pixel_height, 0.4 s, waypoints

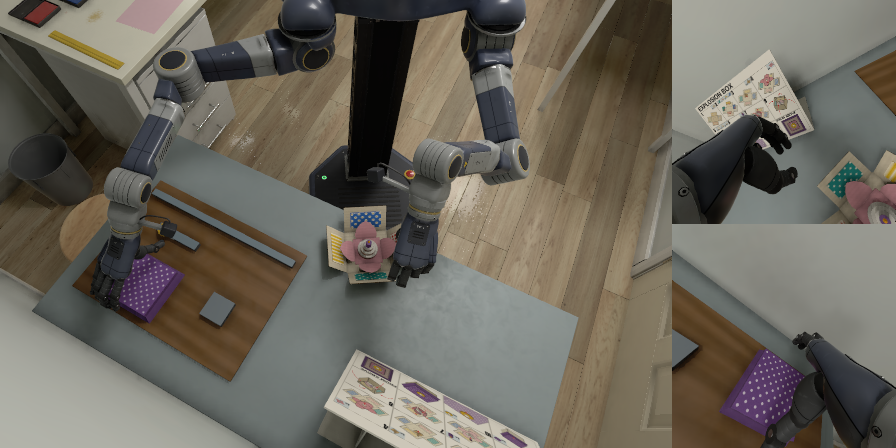R -433 938 321, 0 100 -1, -46 0 -89, 96, tips 15 -36 106, 21 130 107, 4 130 108, -13 130 105, -31 125 84. L 133 828 305, -5 100 -8, 22 9 97, 28, tips 15 -26 124, 24 -68 125, 6 -68 125, -10 -40 66, -22 -39 60. Base. Camera 1020, 1 90 44, 100 -1 0

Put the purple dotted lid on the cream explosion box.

R139277071501502500500t500501501i500500500m500500500r500500500l500500500 L397265191500500500501t500500500i500500500m500500500r500500500l500500500
